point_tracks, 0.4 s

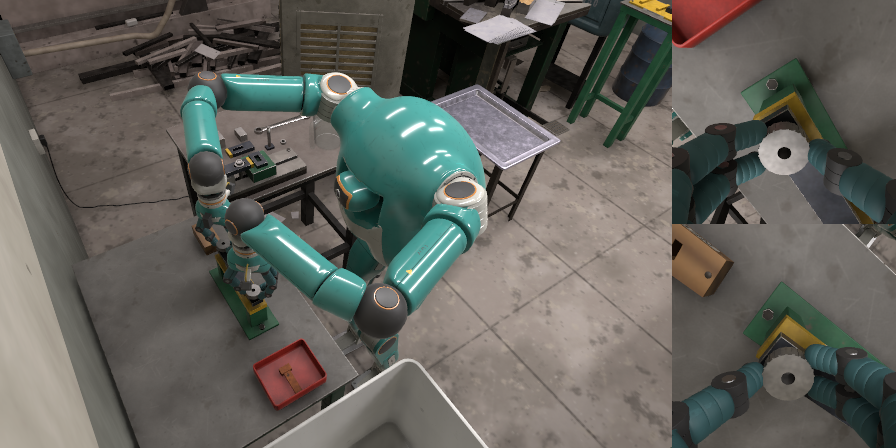R -271 45 1150, -4 66 75, 96 23 -15, 24, tips 0 -20 145, 12 21 146, -12 22 146. L -182 145 1066, -6 67 74, -100 -5 -4, 24, tips 0 23 145, 12 -19 146, -12 -19 146. Base. Camera 1033, 5 -67 -74
0: (214.0, 207.1, 1.061)
1: (212.7, 239.6, 1.154)
2: (229.9, 243.9, 1.147)
3: (0.000, -0.020, 0.145)
4: (0.012, 0.021, 0.146)
5: (-0.012, 0.022, 0.146)
10: (248.3, 254.9, 0.976)
11: (242.3, 288.1, 1.065)
12: (262.5, 289.0, 1.066)
13: (0.000, 0.023, 0.145)
14: (0.012, -0.019, 0.146)
15: (-0.012, -0.019, 0.146)
base: (0.000, 0.000, 0.000)

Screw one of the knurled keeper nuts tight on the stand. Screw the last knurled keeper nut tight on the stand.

0: (223.5, 200.4, 1.074)
1: (219.2, 232.6, 1.168)
2: (240.3, 238.0, 1.159)
3: (0.000, -0.027, 0.145)
4: (0.012, 0.025, 0.146)
5: (-0.012, 0.026, 0.146)
10: (253.6, 245.7, 0.994)
11: (245.8, 279.0, 1.082)
12: (268.7, 280.0, 1.084)
13: (0.000, 0.025, 0.145)
14: (0.012, -0.022, 0.146)
15: (-0.012, -0.022, 0.146)
